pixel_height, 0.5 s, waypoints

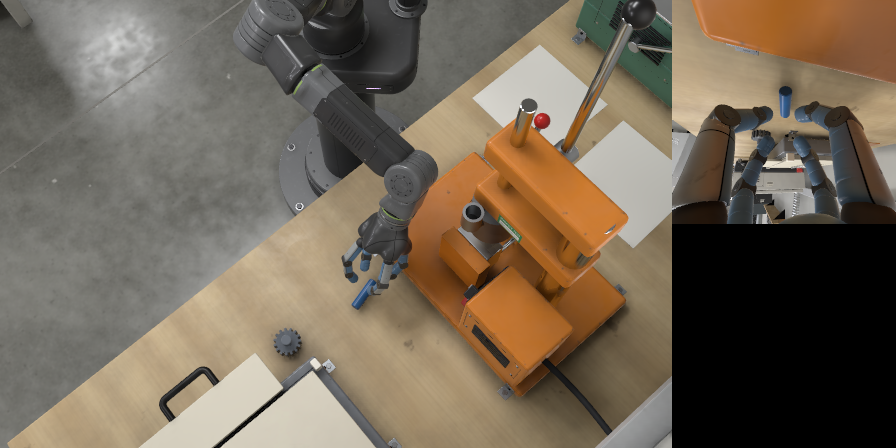R -35 1433 440, -32 84 -44, 23 -38 -89, 41, tips 0 -29 147, 28 0 147, 0 28 147, -28 0 147. Camera 1496, -6 93 36, 100 7 0

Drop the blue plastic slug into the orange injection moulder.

R364288030500500500501i501500500m500501500r499500500
